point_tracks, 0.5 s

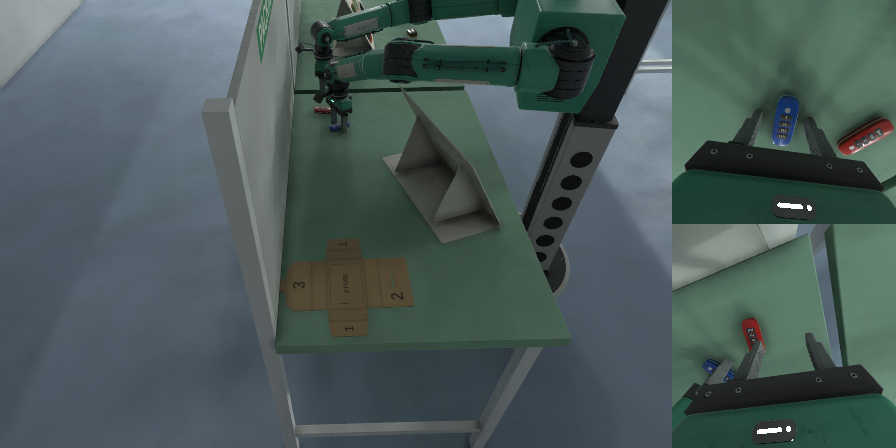R -45 -522 1785, 1 70 71, 12 -71 70, 62. L 11 -361 1703, 1 71 71, -49 -61 62, 62. Base. Camera 980, -1 -70 -72
0: (322.2, 56.8, 1.700)
1: (321.7, 92.2, 1.756)
2: (324.7, 81.5, 1.813)
10: (337.7, 94.6, 1.618)
11: (332.5, 119.0, 1.728)
12: (343.6, 129.8, 1.677)
base: (0.000, 0.000, 0.000)

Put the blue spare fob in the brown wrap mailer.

0: (322.3, 56.7, 1.699)
1: (321.8, 92.2, 1.756)
2: (324.8, 81.4, 1.813)
10: (337.8, 95.5, 1.620)
11: (335.1, 122.3, 1.718)
12: (341.0, 127.8, 1.692)
